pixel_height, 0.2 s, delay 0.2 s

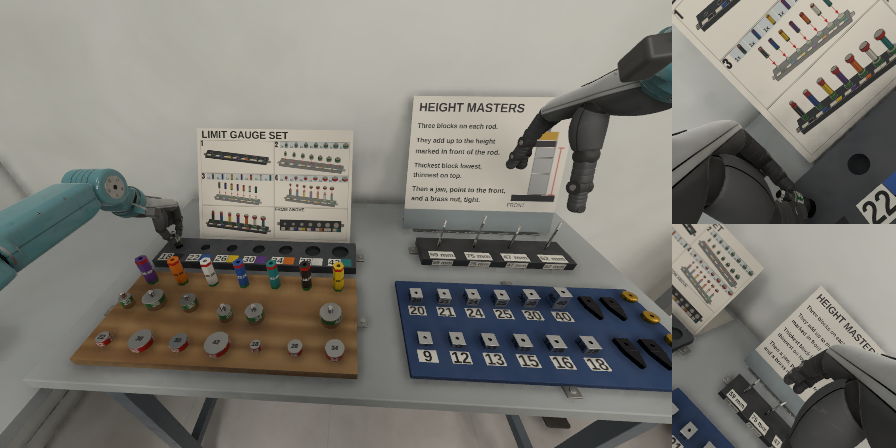R 273 160 319, 0 100 0, -5 0 100, 96, tips 15 -12 123, 21 106 124, 4 106 125. L -407 423 527, 0 100 0, -5 0 -100, 4, tips 15 -34 124, 15 -61 125, 7 -44 63. Base. Camera 463, 0 59 81, 100 0 0

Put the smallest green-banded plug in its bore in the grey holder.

R542178303 L176238028500500500496t501488496i502512496m500500500 B500500500
